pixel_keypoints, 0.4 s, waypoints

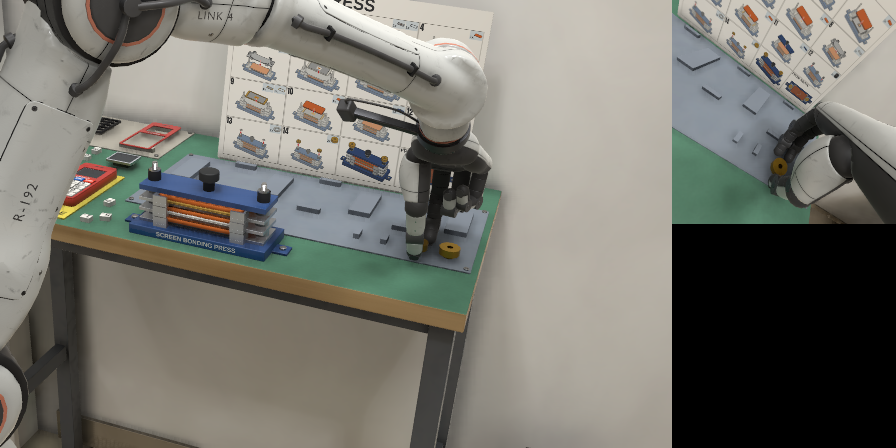R 116 18 1154, -8 90 42, 27 -39 88, 31, tips 21 40 176, 34 92 178, 9 92 178, -14 57 94, -30 55 84. Base. Camera 523, 9 -90 -43

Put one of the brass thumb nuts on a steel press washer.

R592399500579526505583511495t500505500i500492500m500492500r500500500l500500500 B500500500
